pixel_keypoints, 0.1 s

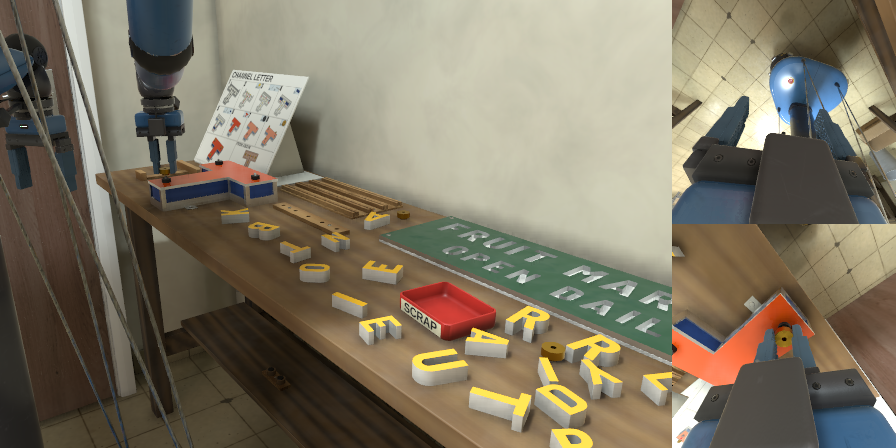R -379 -125 1263, 1 95 32, -99 4 -9, 24. L -531 -74 1041, 1 95 32, 95 9 -30, 92. Base. Camera 360, -1 -95 -32

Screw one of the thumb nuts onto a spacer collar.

R324338502335419501325419503 L199340500 B500500500
